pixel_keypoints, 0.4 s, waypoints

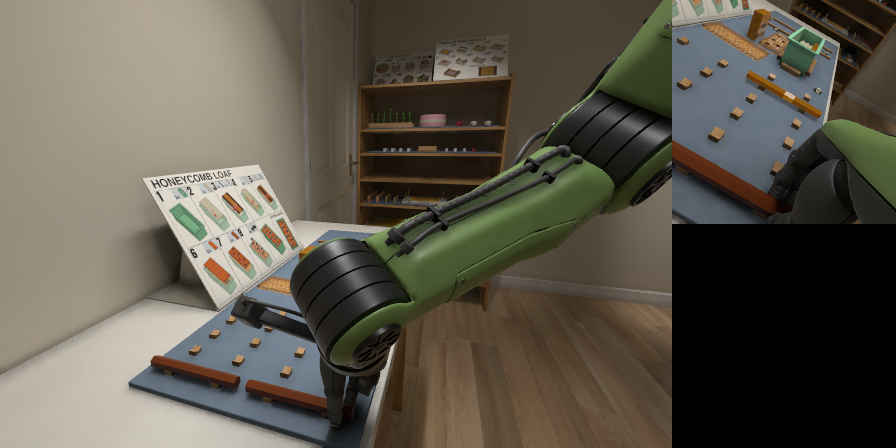R 5 215 378, -12 96 26, 32 -21 92, 11, tips 15 34 125, 24 59 126, 6 59 126, -10 40 66. Base. Camera 330, -1 -97 -25

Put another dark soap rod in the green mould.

R516617486500760505505742479t501515495i498492497m500494497r500500496 B500500500
